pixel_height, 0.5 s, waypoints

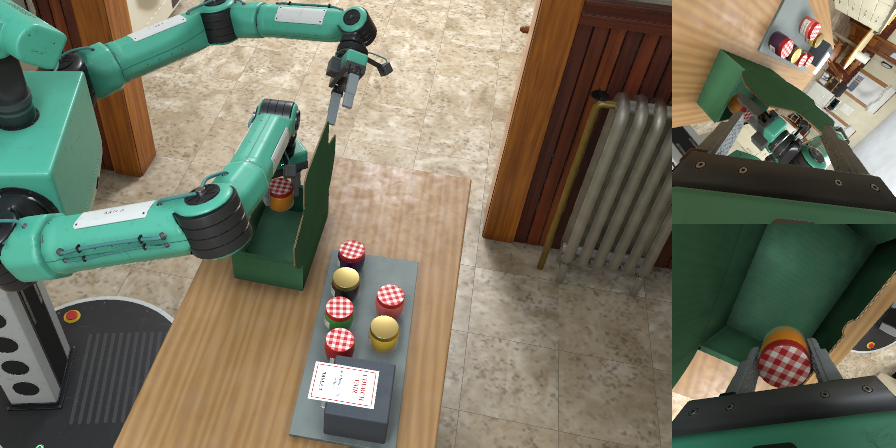R -90 1078 1149, 0 100 0, -89 0 -46, 57. L 33 935 1264, -19 47 -86, 30 -81 -51, 98. Base. Camera 1172, 2 71 70, 100 -3 0

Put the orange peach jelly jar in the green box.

R280213033500500500510 L338110237 B500500500
